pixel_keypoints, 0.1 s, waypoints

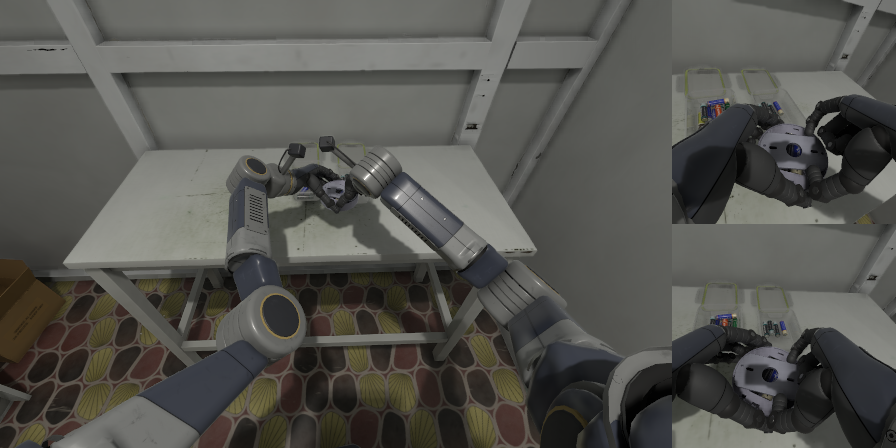R 24 -74 730, -39 47 79, 44 -66 61, 27, tips 15 19 107, 17 77 108, 6 45 63, -10 42 56, -22 41 52. L -1 -74 739, 74 50 45, -6 72 -69, 89, tips 17 5 125, 21 -100 125, 4 -99 125, -12 -91 121, -27 -92 108. Camera 597, 0 -69 -72

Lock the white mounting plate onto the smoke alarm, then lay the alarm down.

R532408497505460503511448491t501506498i500490497m500500500r500500500l500500499 L461413500497474508500438494t503462501i499527501m500514500r500500500l500500500
